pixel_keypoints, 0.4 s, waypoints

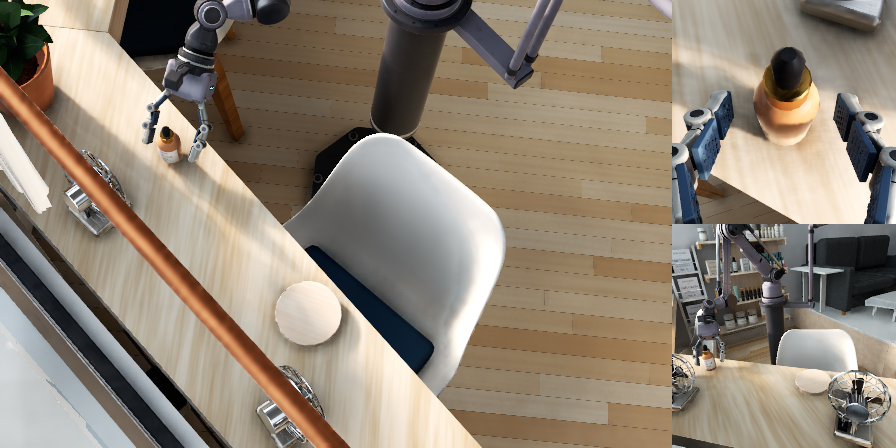R -286 -137 1502, -33 90 30, -92 -37 10, 75. Camera 1389, 6 -38 -93

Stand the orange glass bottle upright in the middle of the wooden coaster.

R355285500350390502321373499
